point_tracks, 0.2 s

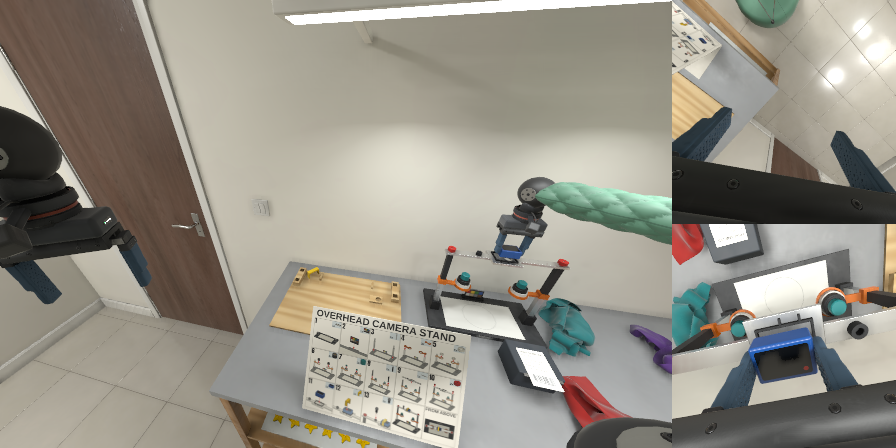R 582 88 755, 0 87 50, -98 -11 19, 59. L -372 96 351, 0 87 50, -96 14 -25, 110. Base. Camera 797, 0 -87 -50
0: (522.6, 218.0, 0.695)
1: (520.9, 250.8, 0.748)
2: (494.6, 247.7, 0.763)
10: (48.9, 216.6, 0.291)
11: (44.2, 293.4, 0.334)
12: (146.1, 275.7, 0.367)
base: (0.000, 0.000, 0.000)

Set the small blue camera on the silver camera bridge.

0: (521.6, 218.7, 0.696)
1: (518.4, 251.2, 0.749)
2: (495.3, 248.4, 0.763)
10: (48.9, 216.6, 0.291)
11: (44.4, 293.3, 0.335)
12: (146.2, 275.6, 0.368)
